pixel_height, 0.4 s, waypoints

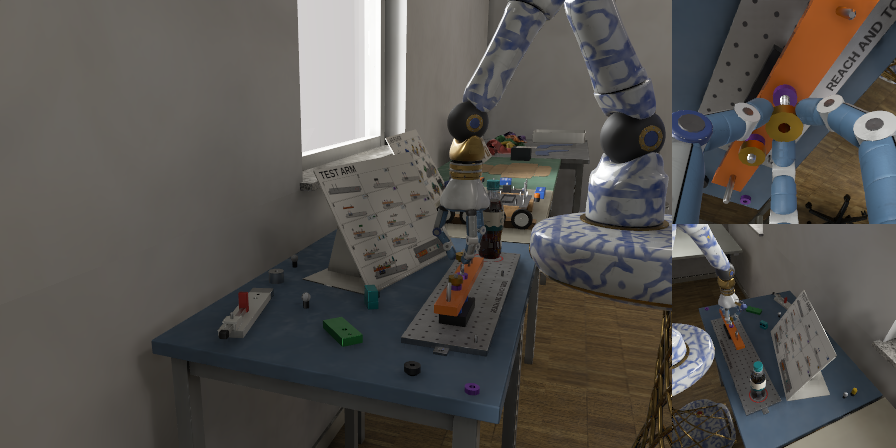R 240 317 1052, 0 100 0, 92 0 -39, 20, tips 0 -17 147, 15 9 146, -16 9 147. Base. Camera 445, 0 24 97, 100 2 0

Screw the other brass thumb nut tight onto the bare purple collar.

R461256121499499500486t500511495i488494493m514491493 B500500500
